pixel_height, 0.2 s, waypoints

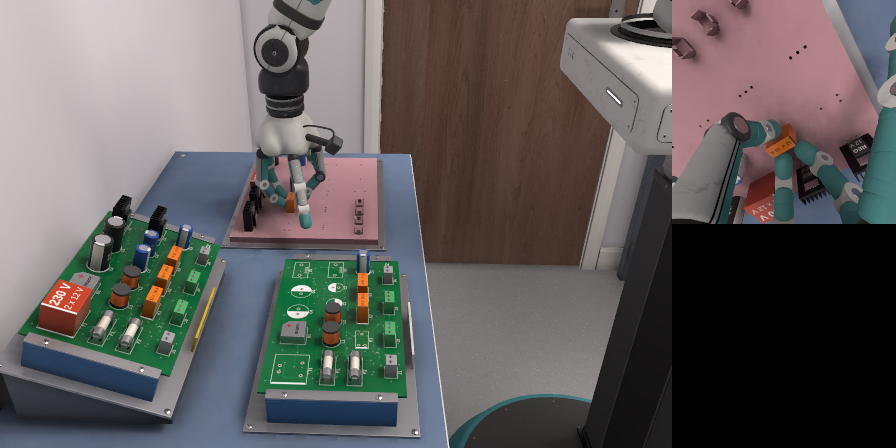R -82 488 923, 0 100 0, -100 0 5, 22, tips 0 -19 147, 113 -37 129, 11 15 147, -12 15 146, -111 -36 131. Base. Camera 516, -1 51 86, 100 1 0

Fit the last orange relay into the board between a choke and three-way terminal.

R289195027500500500498t500502500i500500500m499499500r501499500l498499498 B500500500
